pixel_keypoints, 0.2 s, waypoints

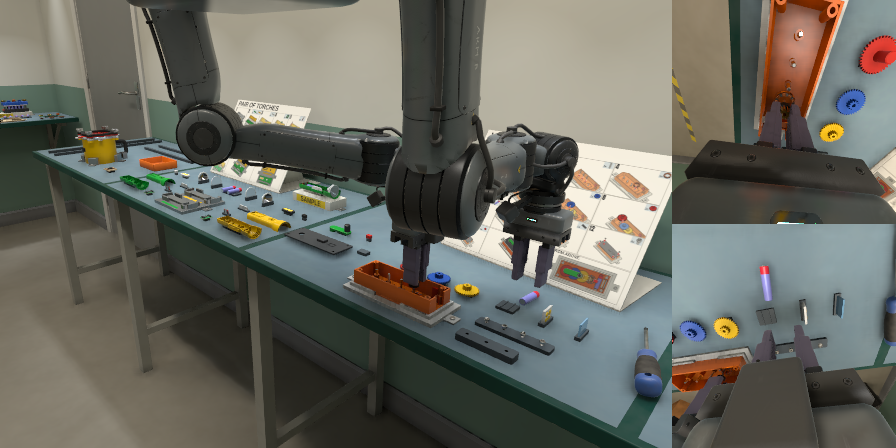R 335 88 838, -1 94 34, 71 24 -66, 30. L 144 94 884, -1 94 34, 70 -23 67, 13. Base. Camera 1245, 0 -94 -34

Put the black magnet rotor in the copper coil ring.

R700476500677568500705581500 L582487503580577498574582507 B500500500
